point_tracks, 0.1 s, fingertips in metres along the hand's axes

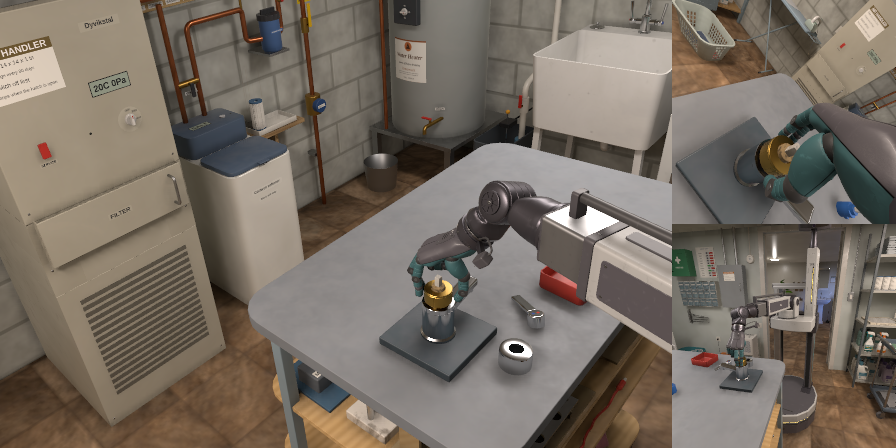R 186 122 1070, 12 82 56, -89 -16 43, 54, tips 15 13 122, 24 82 123, 6 82 123, -8 29 73, -18 30 65. Camera 1678, -9 -85 -53
0: (436.1, 236.8, 1.003)
1: (458.0, 294.7, 1.054)
2: (418.4, 286.1, 1.086)
3 thumb: (0.015, 0.013, 0.122)
4 index: (0.024, 0.082, 0.123)
5 middle: (0.006, 0.082, 0.123)
6 ring: (-0.008, 0.029, 0.073)
7 little: (-0.018, 0.030, 0.065)

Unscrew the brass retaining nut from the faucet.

0: (433.9, 236.2, 1.003)
1: (452.0, 300.0, 1.042)
2: (423.4, 280.5, 1.096)
6 ring: (-0.009, 0.030, 0.076)
7 little: (-0.018, 0.032, 0.069)
